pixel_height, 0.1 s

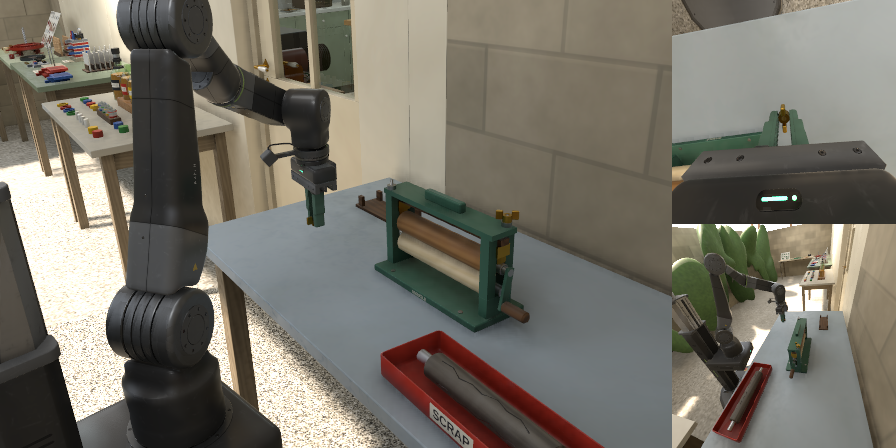R -68 497 1187, 0 100 0, -47 -1 88, 15. Base. Camera 619, -2 40 92, 100 6 0

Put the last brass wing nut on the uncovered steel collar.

R333199160500480500485
